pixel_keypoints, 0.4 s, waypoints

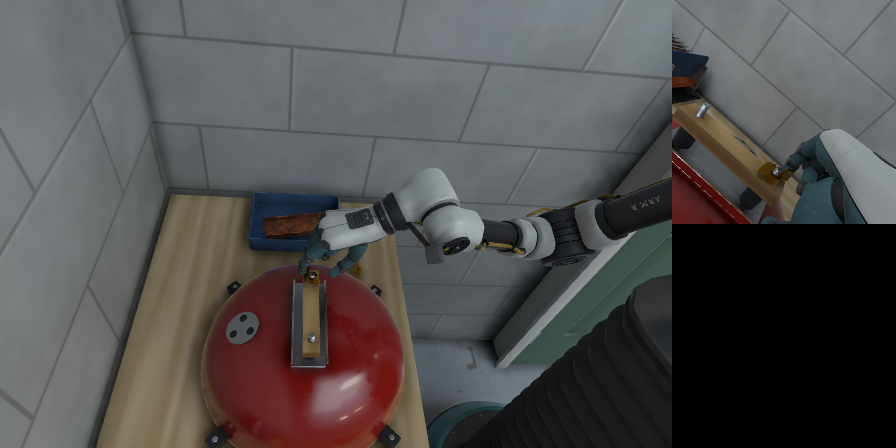R -27 78 746, -47 65 60, -85 -15 -50, 27, tips 15 18 124, 16 78 126, 6 43 74, -10 40 66, -21 39 59. Base. Camera 808, 11 -66 -74

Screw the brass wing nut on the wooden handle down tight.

R524494507500565504479560508t500500500i499497499m500500500r500500500l500500500 B500500500
